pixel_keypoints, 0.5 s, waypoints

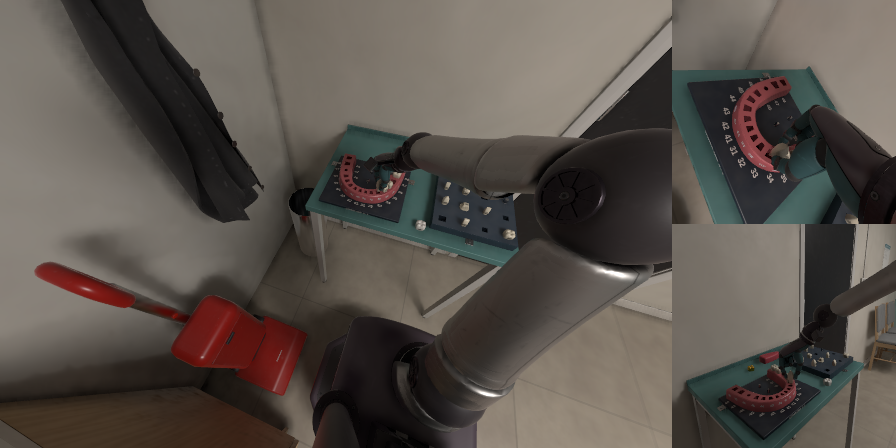R 140 -132 721, 0 56 83, -26 -80 54, 9, tips 15 29 124, 15 61 126, 7 45 63, -10 42 56, -22 42 51. Base. Camera 1416, 0 -56 -83

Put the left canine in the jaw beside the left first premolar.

R550393503544441507541435499t500509498i502490497m500500500r500500500l500500500 B500499500
